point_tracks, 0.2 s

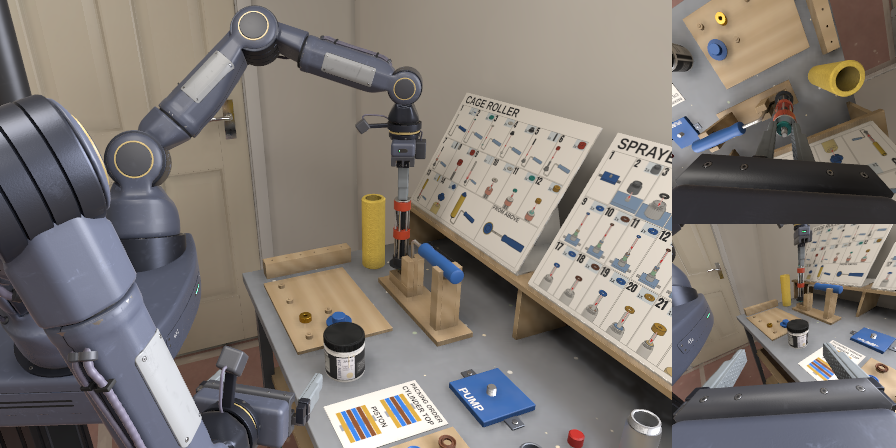R -84 207 703, 25 -15 96, 97 7 -24, 110. L 145 -70 1120, 3 91 40, 16 -40 90, 20. Base. Camera 1424, -3 -92 -40
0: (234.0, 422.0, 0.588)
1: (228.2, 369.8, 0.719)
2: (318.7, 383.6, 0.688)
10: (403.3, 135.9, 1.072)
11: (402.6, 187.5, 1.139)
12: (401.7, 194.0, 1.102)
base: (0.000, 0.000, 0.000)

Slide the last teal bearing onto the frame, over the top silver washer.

0: (234.2, 422.0, 0.588)
1: (228.3, 369.8, 0.719)
2: (318.8, 383.6, 0.688)
10: (403.0, 138.5, 1.075)
11: (402.2, 190.4, 1.138)
12: (401.4, 195.7, 1.109)
